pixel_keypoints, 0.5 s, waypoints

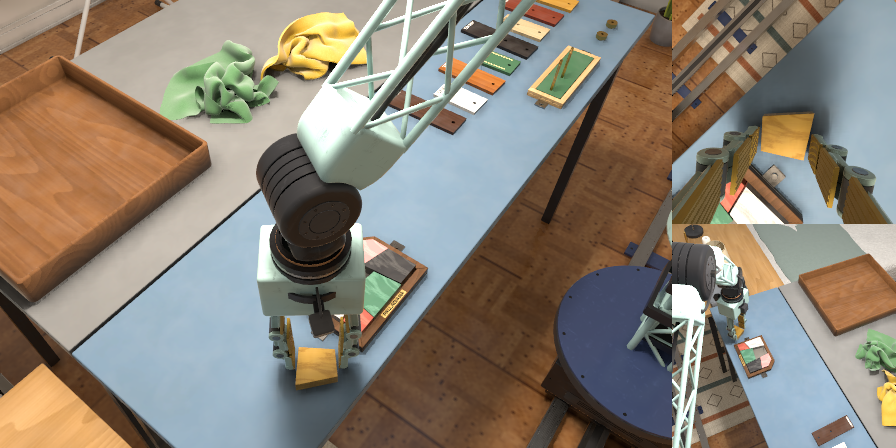R -28 182 836, 0 64 77, -100 2 -2, 63. Camera 799, 0 -64 -77

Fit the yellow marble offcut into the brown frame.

R477611484506678485454680485
